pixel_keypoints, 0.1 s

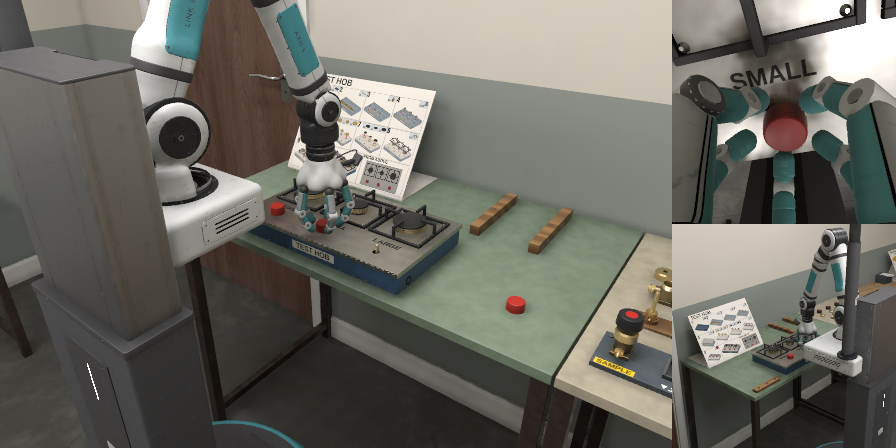R -27 -6 1178, 3 88 47, -27 46 -85, 46, tips 0 -31 147, 30 -9 147, 18 25 146, -18 25 147, -29 -10 146. Base. Camera 632, -3 -88 -47

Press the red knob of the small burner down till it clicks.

R483412495490480493482498498t500506500i494501500m497496501r503496500l504502501 B500500500
